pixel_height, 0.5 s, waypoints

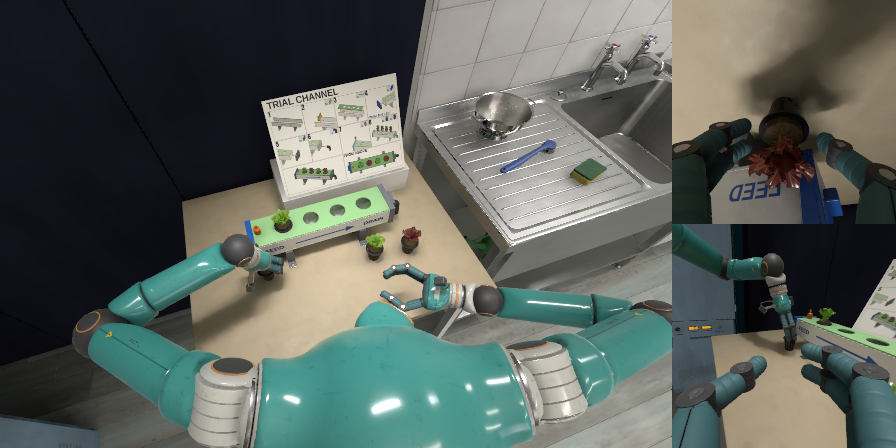R 113 777 371, -97 6 22, 21 -14 97, 34, tips 0 -26 145, 12 25 146, -12 25 147. L -232 866 474, 2 95 33, -100 0 7, 63, tips 0 41 145, 12 -40 147, -12 -40 147. Base. Camera 933, -2 81 59, 100 2 0

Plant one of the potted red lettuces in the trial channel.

R387284156500500500499t500500499i500499500m500500500 L263266067500500500470t500484500i500516500m500516500 B500500500
